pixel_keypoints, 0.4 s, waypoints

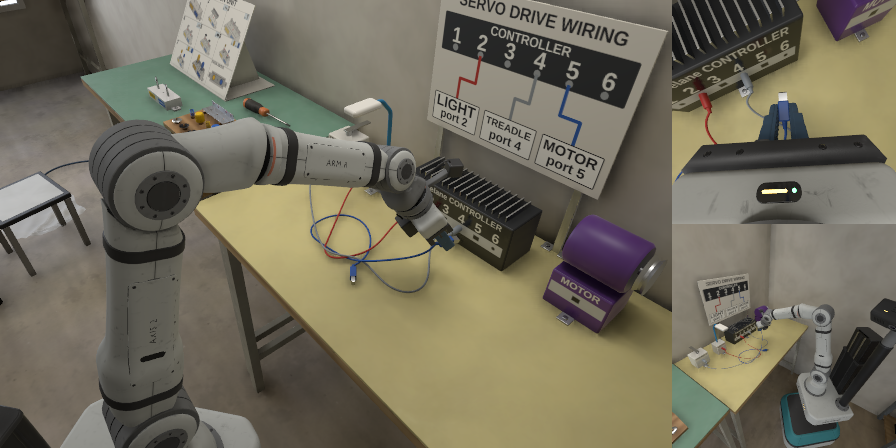R 203 30 893, 55 52 65, 31 60 -74, 14. Base. Camera 681, -1 -78 -63

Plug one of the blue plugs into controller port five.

R599486525616521529624530543 B500500500
